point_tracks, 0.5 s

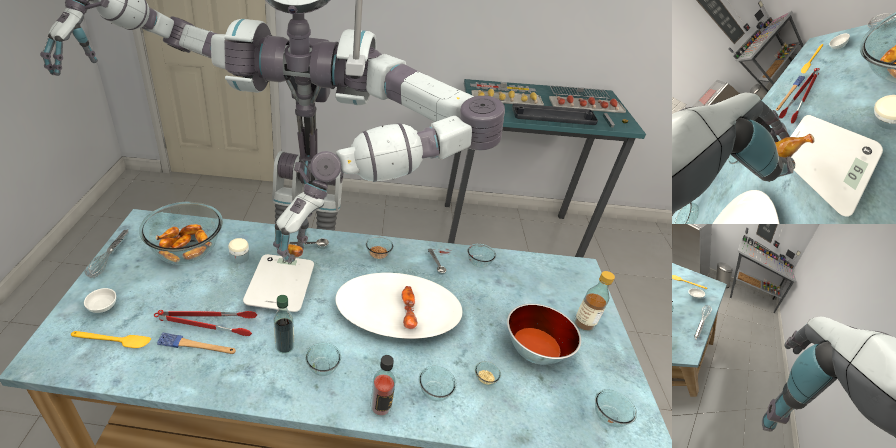R -878 -538 1665, -3 80 60, -54 49 -68, 119, tips 21 -14 152, 30 130 154, 6 130 155. L -118 70 1390, 0 80 60, 63 -47 62, 31, tips 21 -33 153, 30 -84 154, 6 -83 154. Base. Camera 1060, 3 -79 -61
0: (62.8, 25.8, 1.593)
1: (91.6, 57.4, 1.712)
2: (54.4, 68.7, 1.617)
3: (0.021, -0.014, 0.152)
4: (0.030, 0.130, 0.154)
5: (0.006, 0.130, 0.155)
10: (290.7, 213.2, 1.318)
11: (299.1, 243.5, 1.406)
12: (286.7, 252.5, 1.374)
13: (0.021, -0.033, 0.153)
14: (0.030, -0.084, 0.154)
15: (0.006, -0.083, 0.154)
base: (0.000, 0.000, 0.000)

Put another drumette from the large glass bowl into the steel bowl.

0: (62.8, 25.8, 1.593)
1: (91.7, 57.4, 1.712)
2: (54.4, 68.7, 1.617)
10: (342.6, 224.7, 1.287)
11: (346.6, 255.8, 1.372)
12: (339.9, 263.3, 1.347)
13: (0.023, -0.041, 0.151)
14: (0.030, -0.078, 0.153)
15: (0.006, -0.082, 0.153)
